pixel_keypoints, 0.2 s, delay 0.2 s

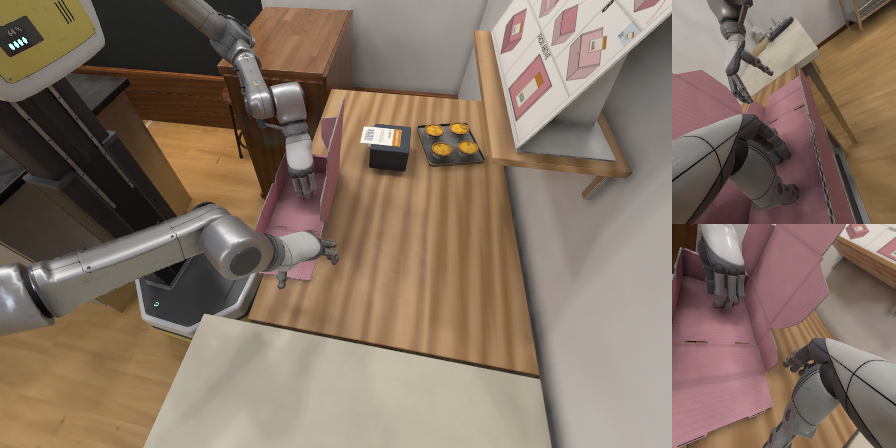R -71 94 676, 3 59 81, 82 -48 32, 104, tips 9 -10 133, 25 112 135, 7 113 135, -12 113 132. L -91 -104 865, 12 57 81, -17 -79 59, 37, tips 14 -24 134, 24 -76 135, 6 -77 135, -11 -78 131. Base. Camera 1478, -3 -58 -81

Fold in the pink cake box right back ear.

R459514518442579516489537515t500500500i500500500m500500500r500499500 L457400512466436513468460507t500499500i502494502m500500500r500500500 B500500500
